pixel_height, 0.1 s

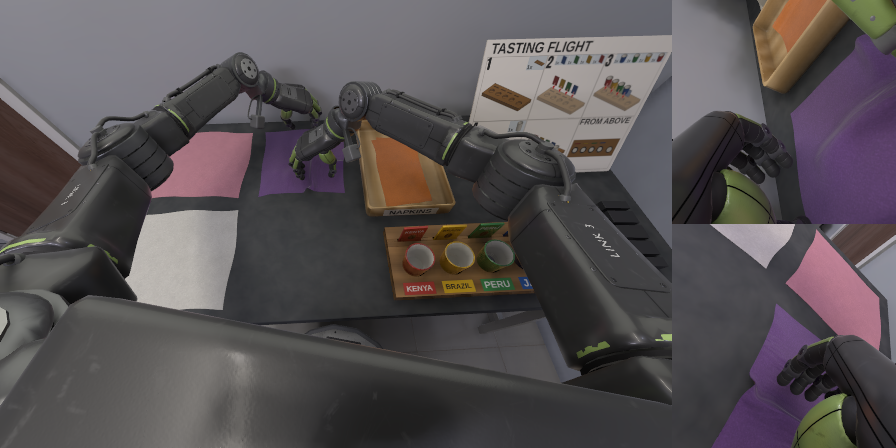R -50 500 433, 4 100 7, -100 4 1, 59, tips 15 10 125, 21 84 126, 4 84 125, -13 84 122, -28 86 109. L -96 496 614, 2 94 33, -99 7 -15, 44, tips 15 -18 124, 21 -76 125, 4 -76 125, -12 -77 122, -28 -79 109. Base. Head 10 60. Camera 539, 0 87 50, 100 0 0

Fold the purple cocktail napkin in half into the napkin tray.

R310173038501502502500t500500500i500500500m500500500r500500500l500500500 L302123043500500500501t500500500i500500500m500500500r500500500l500500500 B500500500 E500500
